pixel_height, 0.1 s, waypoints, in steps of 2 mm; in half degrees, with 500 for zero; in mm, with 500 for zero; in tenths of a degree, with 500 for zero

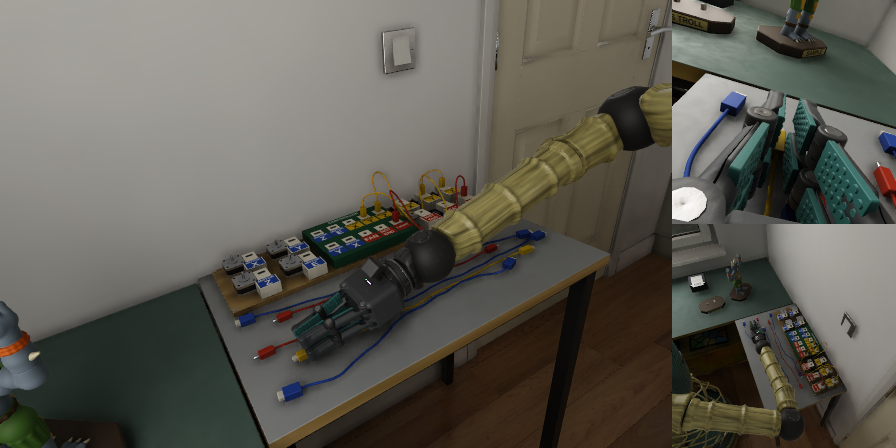R -86 421 453, -85 25 -46, -47 -1 88, 10. Base. Camera 1174, -5 46 89, 99 11 0

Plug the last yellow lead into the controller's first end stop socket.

R306312397517493493490 B500500500
